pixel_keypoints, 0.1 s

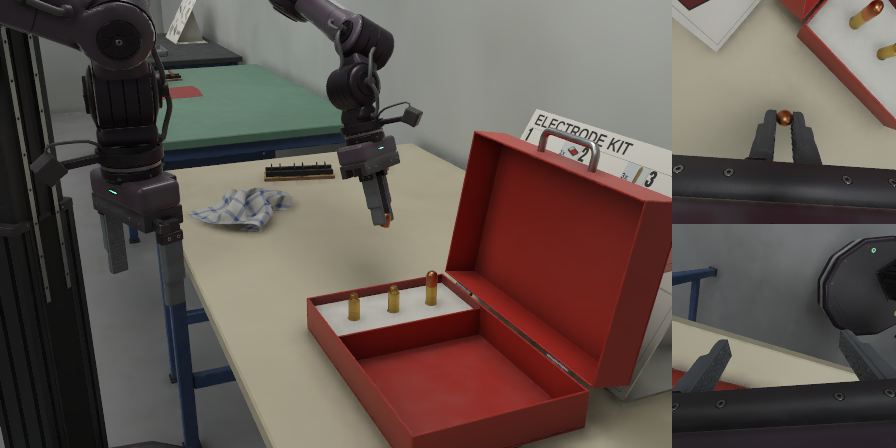R -216 59 813, 1 93 36, -70 -24 67, 110. L 74 -13 1153, 23 96 14, -52 24 -82, 15. Base. Camera 1333, -1 -94 -35

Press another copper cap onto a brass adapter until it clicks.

R297425500 L524386456537503455545499444 B500500500
